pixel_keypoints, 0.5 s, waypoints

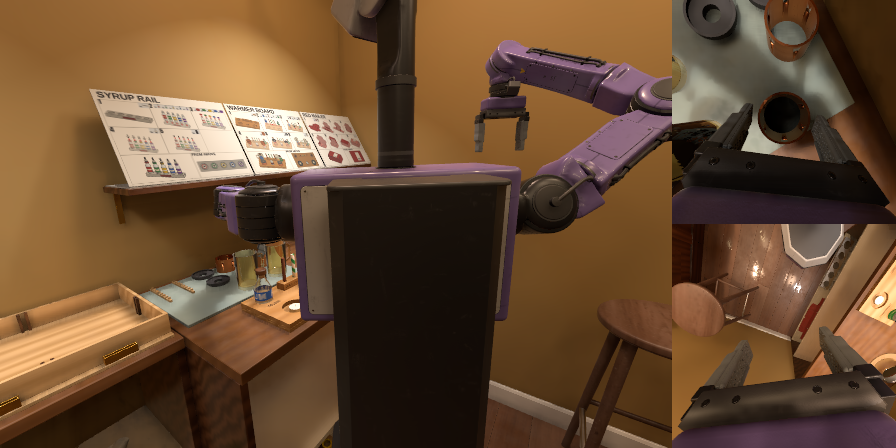R 437 -207 801, 4 97 23, -100 2 8, 94. L -295 103 1174, -36 93 13, -22 -21 95, 84. Base. Camera 428, -4 -97 -23

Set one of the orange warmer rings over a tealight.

R665312500 L434504504424540504423553504 B500500500
